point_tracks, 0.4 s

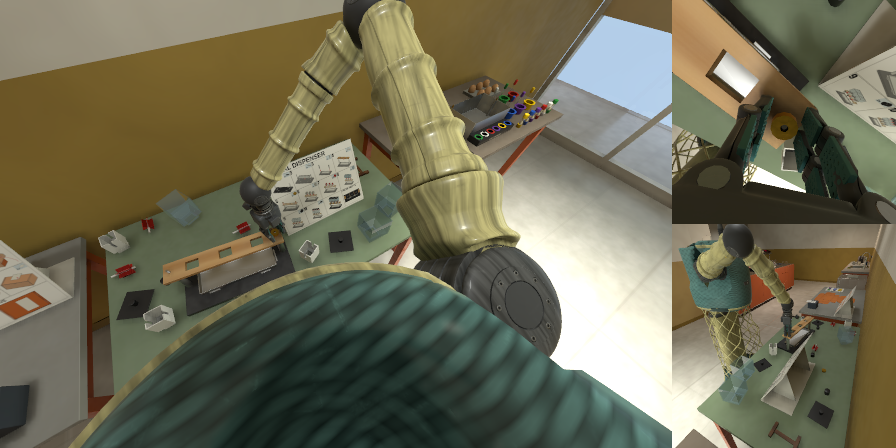R -232 28 840, -1 53 85, 65 -64 41, 38. Base. Head -34 57. Camera 1637, 0 -54 -84
0: (264.8, 212.1, 0.738)
1: (267.2, 235.5, 0.828)
2: (278.9, 225.5, 0.851)
base: (0.000, 0.000, 0.000)
head: (-0.599, 0.999)

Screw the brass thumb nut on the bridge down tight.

0: (265.3, 212.1, 0.738)
1: (273.2, 235.3, 0.829)
2: (273.8, 225.8, 0.851)
head: (-0.597, 0.999)
